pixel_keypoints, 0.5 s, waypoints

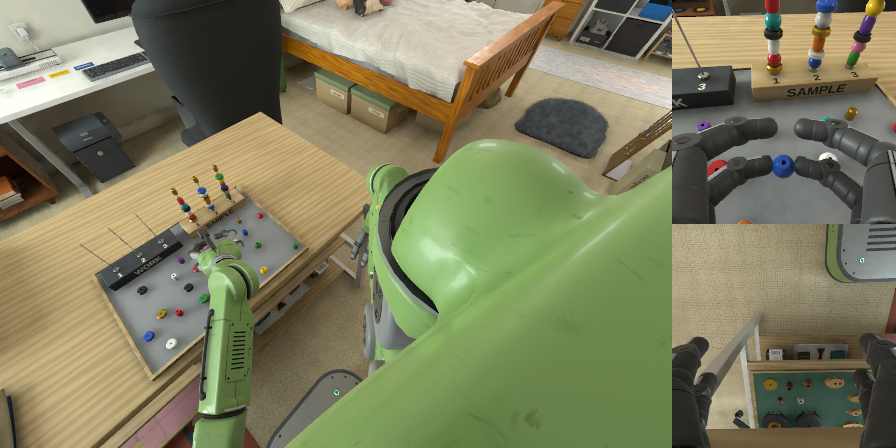R 115 58 801, 0 60 80, -68 59 -44, 126, tips 18 -74 147, 18 74 147, -18 74 147, -18 -74 147. L -329 53 730, -52 -26 81, 80 -49 36, 12, tips 18 15 131, 18 -13 130, -18 -16 132, -18 16 132. Base. Camera 675, 0 -59 -81

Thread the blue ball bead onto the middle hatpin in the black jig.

R543491500 L338531358341504377324518368t500500500i500499500m500503498r500496498 B500500500
